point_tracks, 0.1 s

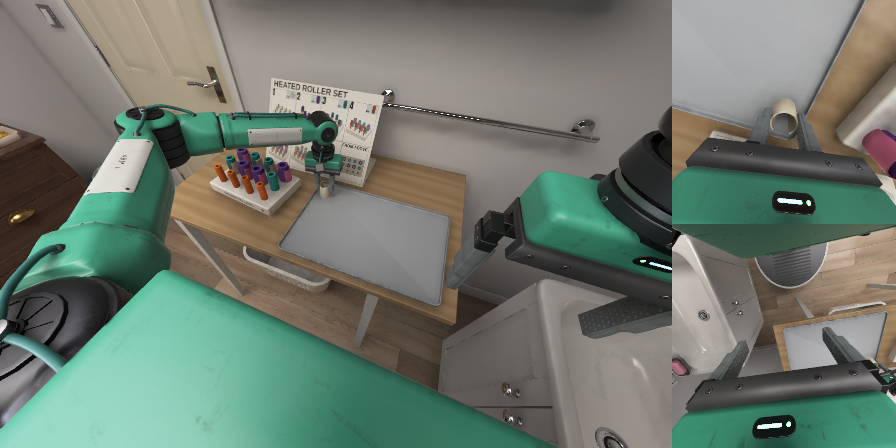R 179 71 215, 0 63 78, -92 -30 24, 110. L -37 -129 771, 1 63 77, -97 -17 15, 36. Camera 559, 0 -63 -77
0: (664.8, 214.8, 0.122)
1: (602.6, 324.2, 0.200)
2: (450.3, 272.9, 0.231)
10: (322.5, 155.3, 0.678)
11: (316.4, 184.4, 0.775)
12: (332.1, 186.7, 0.767)

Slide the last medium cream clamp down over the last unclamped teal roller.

0: (665.3, 215.0, 0.122)
1: (602.8, 324.4, 0.200)
2: (450.4, 273.1, 0.230)
10: (322.2, 149.8, 0.664)
11: (316.7, 180.2, 0.761)
12: (331.3, 182.4, 0.753)
